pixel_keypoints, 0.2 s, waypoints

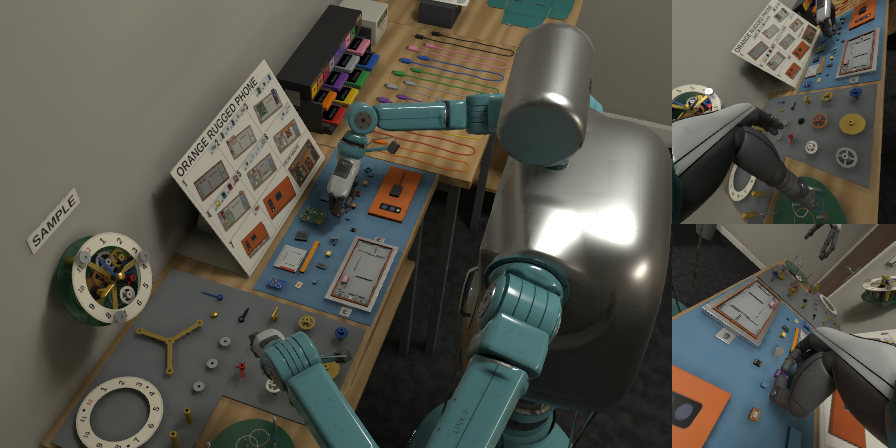R 18 -30 1690, 1 68 74, -50 64 -58, 2, tips 18 34 106, 18 57 108, 7 44 65. L -100 260 1264, 1 68 73, 50 63 -59, 96, tips 15 12 123, 21 -106 124, 4 -106 125. Base. Camera 1253, -1 -68 -73

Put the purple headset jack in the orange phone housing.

R506449477507502477504509479t500504498i501496498m500500500 L436663500 B500500500
